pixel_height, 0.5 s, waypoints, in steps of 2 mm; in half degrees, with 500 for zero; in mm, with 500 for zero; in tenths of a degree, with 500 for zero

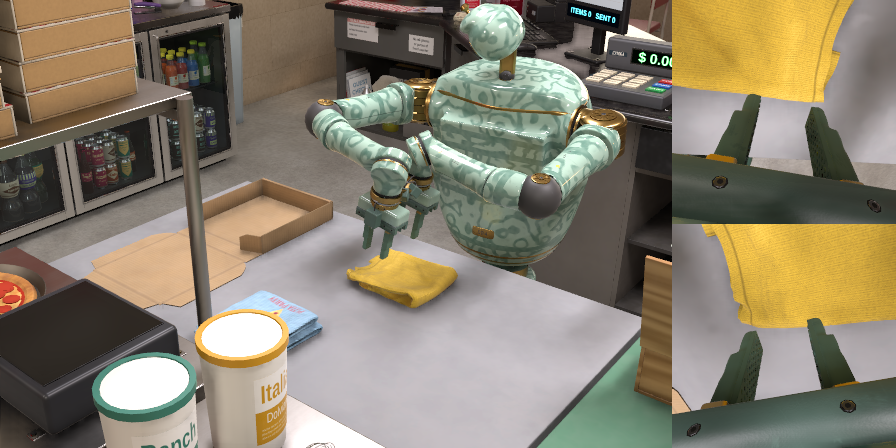R 79 855 1660, -14 98 13, 75 19 -64, 39. L 157 857 1765, -15 98 11, -75 -19 63, 39. Base. Camera 1810, -1 43 90, 100 1 0

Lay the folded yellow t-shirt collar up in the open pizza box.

R396255478503500506503 L427234477505500503502 B500500500
